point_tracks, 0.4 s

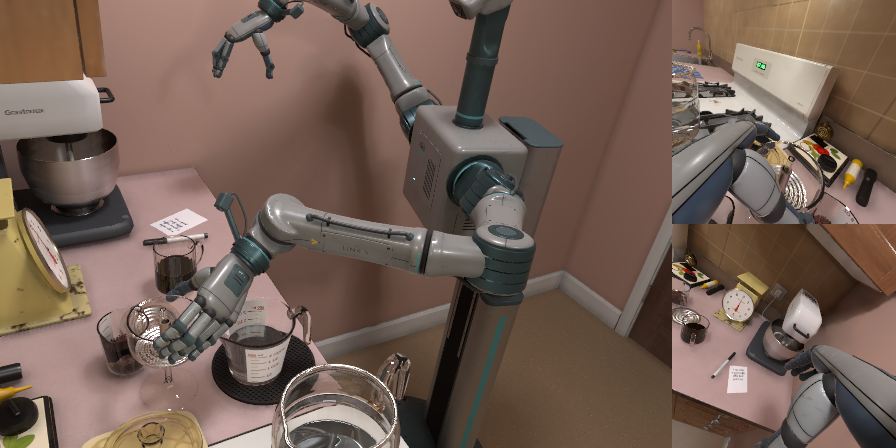R -204 -333 1259, -9 85 51, -95 7 -29, 93, tips 15 -10 122, 21 103 119, 4 105 123, -13 105 119, -28 101 98. L -248 138 843, -84 49 23, -7 -52 85, 93, tips 15 4 122, 21 -111 114, 4 -111 118, -12 -109 117, -28 -105 96. Camera 1631, 9 -85 -51
0: (242.9, 15.3, 1.197)
1: (267.8, 72.1, 1.275)
2: (216.4, 71.9, 1.242)
3: (0.015, -0.010, 0.122)
4: (0.021, 0.103, 0.119)
5: (0.004, 0.105, 0.123)
6: (-0.013, 0.105, 0.119)
7: (-0.028, 0.101, 0.098)
10: (231.9, 278.4, 0.816)
11: (173.4, 292.6, 0.891)
12: (159.5, 343.2, 0.795)
13: (0.015, 0.004, 0.122)
14: (0.021, -0.111, 0.114)
15: (0.004, -0.111, 0.118)
16: (-0.012, -0.109, 0.117)
17: (-0.028, -0.105, 0.096)

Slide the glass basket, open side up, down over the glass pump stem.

0: (242.7, 15.3, 1.197)
1: (267.6, 72.1, 1.275)
2: (216.2, 71.9, 1.242)
10: (231.6, 277.6, 0.819)
11: (173.4, 291.7, 0.895)
12: (159.7, 342.1, 0.799)
13: (0.017, 0.015, 0.119)
14: (0.022, -0.121, 0.107)
15: (0.004, -0.120, 0.112)
16: (-0.012, -0.120, 0.110)
17: (-0.028, -0.114, 0.088)
